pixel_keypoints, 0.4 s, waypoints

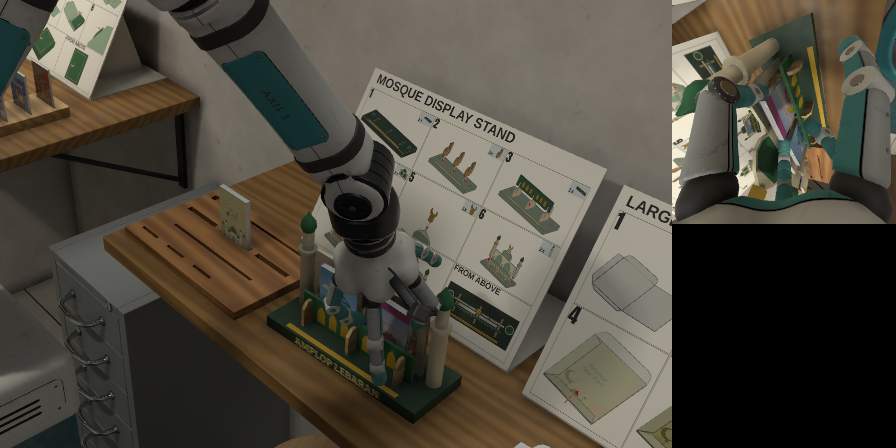R 63 110 1117, 16 62 76, -90 -24 38, 64, tips 0 -42 147, 89 -29 145, 20 27 145, -26 37 147, -94 -30 144. Base. Camera 811, 4 -84 -54

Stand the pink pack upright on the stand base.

R537543500581642498517614500t500499500i500500500m500500500r499500500l500500500 B500500500
